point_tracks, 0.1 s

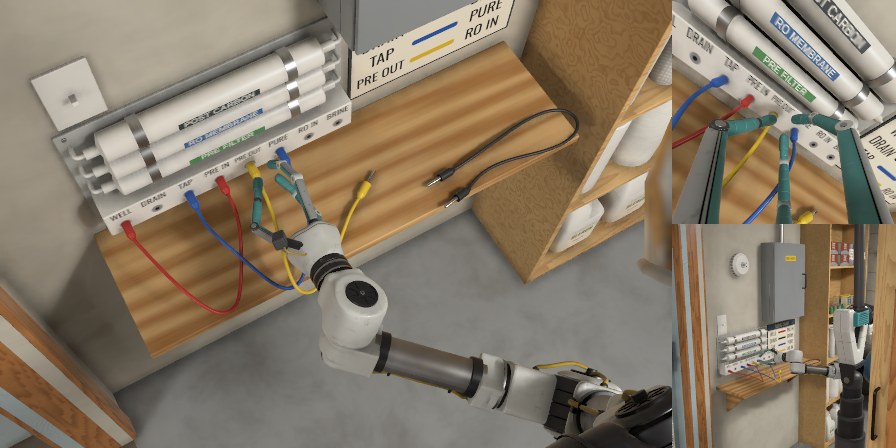R -104 -75 1353, -45 -68 58, 86 -51 7, 27, tips 0 -20 200, 17 10 200, -18 10 200. Base. Camera 2092, 0 -43 -90
0: (301.9, 226.9, 1.283)
1: (257.1, 183.2, 1.352)
2: (282.4, 168.4, 1.355)
3: (0.000, -0.020, 0.200)
4: (0.017, 0.010, 0.200)
5: (-0.018, 0.010, 0.200)
base: (0.000, 0.000, 0.000)

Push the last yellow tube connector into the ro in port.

0: (311.8, 223.9, 1.272)
1: (278.0, 178.7, 1.354)
2: (304.4, 167.4, 1.354)
5: (-0.017, 0.010, 0.200)
